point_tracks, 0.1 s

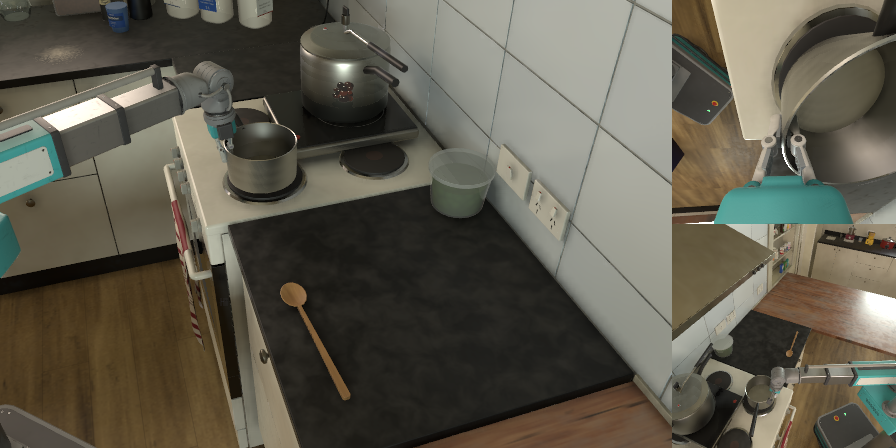R -252 -157 1559, 5 76 65, 91 -30 28, 3. Camera 952, 1 -78 -63
0: (217.7, 110.0, 1.481)
1: (221.3, 156.5, 1.555)
2: (230.8, 153.8, 1.562)

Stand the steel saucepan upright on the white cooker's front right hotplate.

0: (217.5, 115.7, 1.487)
1: (222.5, 161.2, 1.563)
2: (230.7, 158.7, 1.569)
